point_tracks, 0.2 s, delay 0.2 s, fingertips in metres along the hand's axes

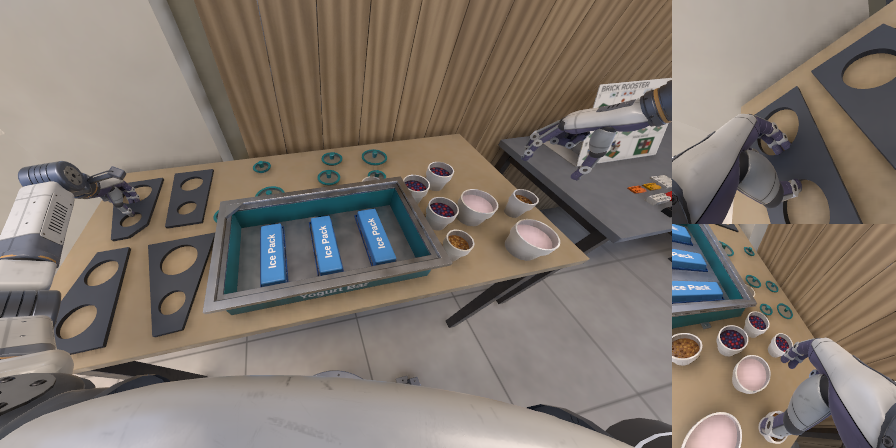R 470 -132 486, 0 62 78, -66 -59 47, 80, tips 15 -1 125, 24 95 126, 7 94 125, -10 40 66, -22 39 60. L -647 -57 711, 0 63 78, 36 73 -58, 40, tips 15 -17 124, 23 -72 125, 6 -73 125, -9 -41 58, -21 -40 53. Base. Camera 535, 0 -62 -78
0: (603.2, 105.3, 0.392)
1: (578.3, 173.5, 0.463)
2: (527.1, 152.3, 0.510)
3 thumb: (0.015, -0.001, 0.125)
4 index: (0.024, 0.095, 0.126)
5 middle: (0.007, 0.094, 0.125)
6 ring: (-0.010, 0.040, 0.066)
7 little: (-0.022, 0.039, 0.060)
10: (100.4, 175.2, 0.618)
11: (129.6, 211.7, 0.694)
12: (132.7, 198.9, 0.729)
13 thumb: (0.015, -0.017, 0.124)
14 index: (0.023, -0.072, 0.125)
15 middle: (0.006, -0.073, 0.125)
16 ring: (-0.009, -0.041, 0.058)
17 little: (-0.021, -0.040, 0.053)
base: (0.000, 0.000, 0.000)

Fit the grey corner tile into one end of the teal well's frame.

0: (602.9, 105.1, 0.392)
1: (578.0, 173.3, 0.463)
2: (527.0, 152.3, 0.510)
3 thumb: (0.015, 0.000, 0.125)
4 index: (0.023, 0.094, 0.125)
6 ring: (-0.009, 0.040, 0.065)
7 little: (-0.021, 0.039, 0.059)
10: (83.6, 154.1, 0.552)
11: (116.8, 195.5, 0.632)
12: (123.3, 184.9, 0.659)
13 thumb: (0.017, -0.051, 0.114)
14 index: (0.022, -0.055, 0.121)
15 middle: (0.006, -0.056, 0.119)
16 ring: (-0.010, -0.042, 0.056)
17 little: (-0.021, -0.042, 0.051)
